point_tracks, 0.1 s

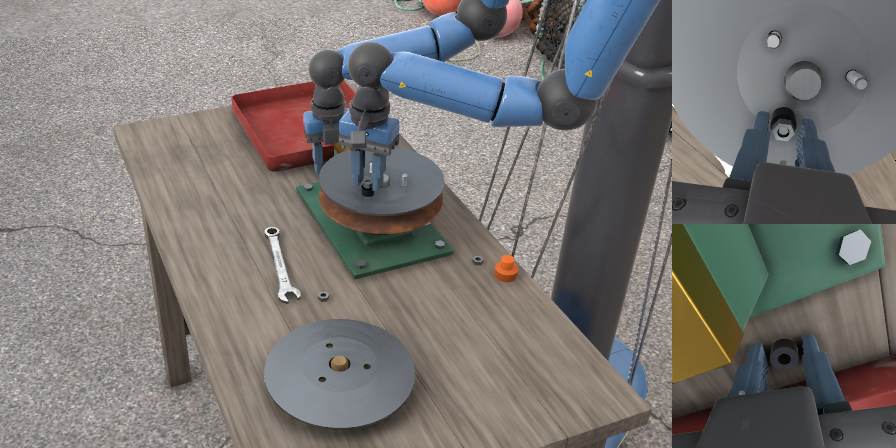R -16 -122 1844, 0 81 58, -98 11 -16, 33. L 58 -80 1567, 0 81 58, 91 24 -33, 27. Base. Camera 994, 1 -81 -58
0: (327.1, 114.6, 1.774)
1: (339.9, 163.6, 1.848)
2: (315.1, 166.2, 1.840)
10: (368.5, 119.3, 1.496)
11: (379.4, 181.2, 1.559)
12: (355.1, 175.5, 1.574)
base: (0.000, 0.000, 0.000)

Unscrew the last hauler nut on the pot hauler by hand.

0: (327.2, 114.6, 1.773)
1: (339.9, 163.6, 1.848)
2: (315.1, 166.2, 1.839)
10: (368.6, 119.6, 1.496)
11: (370.8, 180.8, 1.560)
12: (363.4, 176.1, 1.573)
